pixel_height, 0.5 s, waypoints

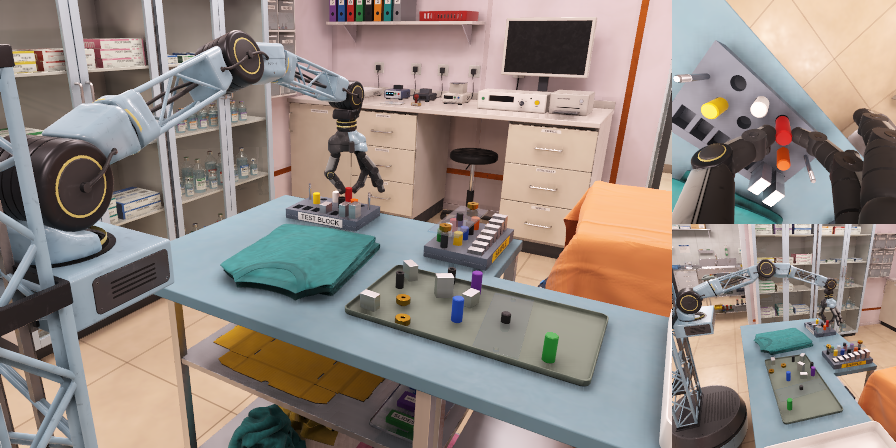R 40 450 1584, 4 100 2, 98 -5 21, 16, tips 0 -21 175, 30 94 177, 0 18 177, -30 95 176. Base. Camera 537, 0 34 94, 100 0 0

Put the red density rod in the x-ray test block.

R347192068500500500485t500513495i500501500m500480492r500500500 B500500500
